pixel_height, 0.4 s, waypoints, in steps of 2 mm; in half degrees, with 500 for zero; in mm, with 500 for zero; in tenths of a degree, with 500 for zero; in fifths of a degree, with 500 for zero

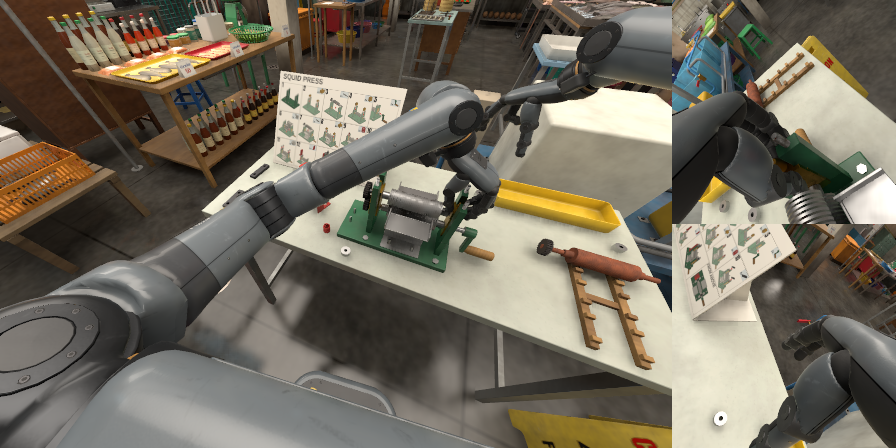R 380 271 487, 0 100 1, -35 -1 94, 96, tips 16 -12 122, 29 106 123, 6 106 125, -13 40 67. L 270 354 336, 3 100 2, -91 2 41, 20, tips 17 -27 123, 25 -64 125, 6 -64 125, -14 -60 121. Base. Head 14 50. Camera 1311, 0 77 64, 100 0 0

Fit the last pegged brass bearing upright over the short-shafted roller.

R498137520t500500501i500500500m500500500r500500500 L459209478500500500507t500503500i500496500m500497500r500495500 B500500500
